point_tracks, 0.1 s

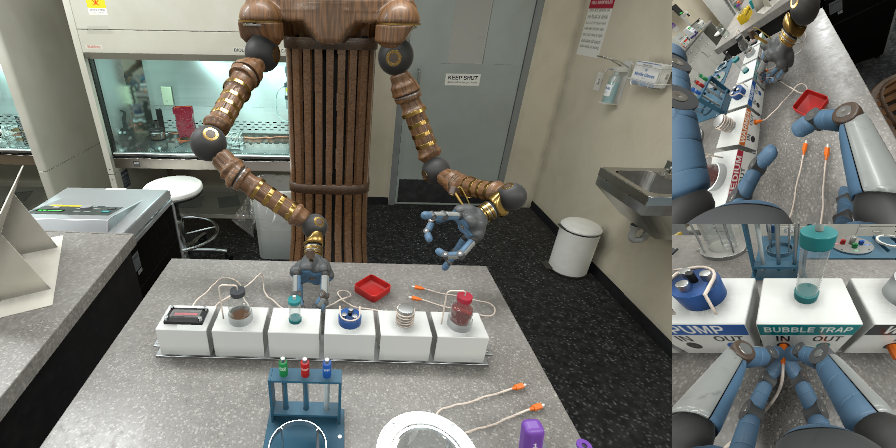R -75 259 1142, -3 89 -46, -71 31 63, 4, tips 0 -13 176, 12 1 178, -1 11 178, -13 0 179. L 287 68 1211, -85 53 4, -37 -63 69, 35, tips 0 27 162, 146 0 158, 0 -27 163, -145 0 158. Base. Camera 812, 2 -88 -47
0: (311.0, 274.2, 1.197)
1: (311.6, 313.4, 1.134)
2: (305.8, 314.9, 1.150)
3: (0.000, -0.013, 0.176)
4: (0.012, 0.001, 0.178)
5: (-0.001, 0.011, 0.178)
6: (-0.013, 0.000, 0.179)
10: (464.6, 224.3, 1.207)
11: (425.7, 239.5, 1.230)
12: (435.4, 251.8, 1.192)
13: (0.000, 0.027, 0.162)
14: (0.146, 0.000, 0.158)
15: (0.000, -0.027, 0.163)
16: (-0.145, 0.000, 0.158)
base: (0.000, 0.000, 0.000)

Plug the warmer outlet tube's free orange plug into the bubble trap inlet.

0: (311.2, 273.7, 1.200)
1: (314.1, 312.3, 1.131)
2: (303.8, 314.9, 1.159)
3: (0.000, -0.025, 0.179)
4: (0.025, 0.000, 0.179)
5: (0.000, 0.025, 0.179)
6: (-0.025, 0.000, 0.179)
10: (460.6, 224.1, 1.213)
11: (423.5, 242.3, 1.244)
12: (433.0, 253.4, 1.203)
16: (-0.146, 0.000, 0.158)
